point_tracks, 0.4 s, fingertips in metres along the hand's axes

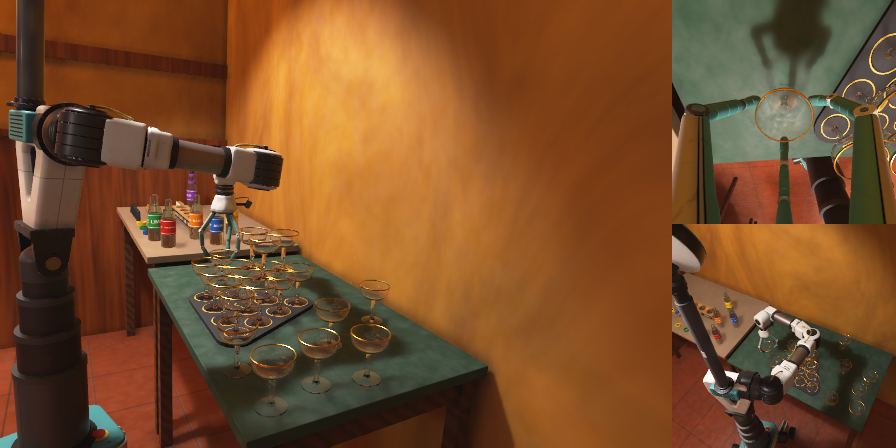R -379 101 1492, -7 98 20, -7 20 -98, 81, tips 0 -46 199, 40 24 199, -41 24 199. Base. Camera 534, 7 -98 -20
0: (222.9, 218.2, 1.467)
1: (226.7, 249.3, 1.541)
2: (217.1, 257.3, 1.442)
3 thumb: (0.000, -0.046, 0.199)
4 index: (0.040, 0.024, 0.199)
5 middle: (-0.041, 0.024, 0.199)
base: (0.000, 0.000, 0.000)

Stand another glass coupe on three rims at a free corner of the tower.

0: (223.2, 206.5, 1.451)
1: (226.3, 239.0, 1.517)
2: (218.0, 245.3, 1.433)
3 thumb: (0.000, -0.035, 0.198)
4 index: (0.026, 0.015, 0.197)
5 middle: (-0.026, 0.016, 0.198)
